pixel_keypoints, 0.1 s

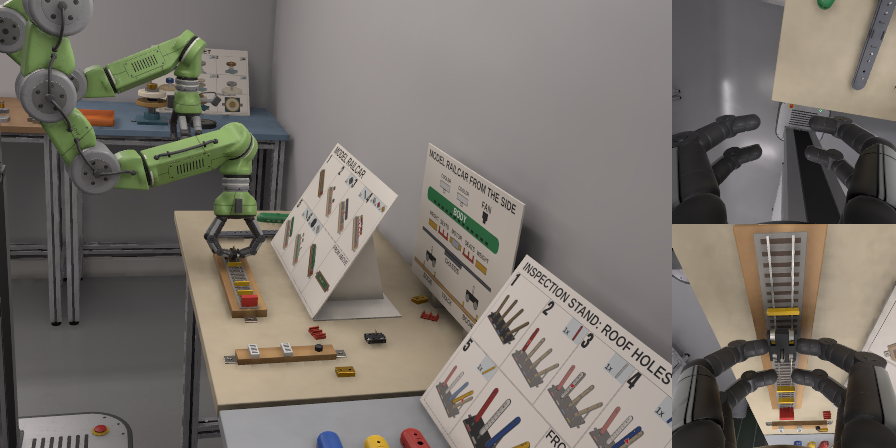R -224 76 1662, -2 100 9, 96 0 28, 24, tips 18 -21 131, 18 19 131, -18 15 130, -18 -15 130. L -396 -203 1965, -10 94 33, 41 34 -85, 47, tips 18 32 131, 18 -31 130, -18 -31 130, -18 31 130. Base. Camera 681, 9 -94 -33

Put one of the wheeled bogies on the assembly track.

R400472505393552506406552503t500503499i500497499m500500500r500500500 L351316500352389498346378502t500500499i500500500m500500500r500500500 B500500500
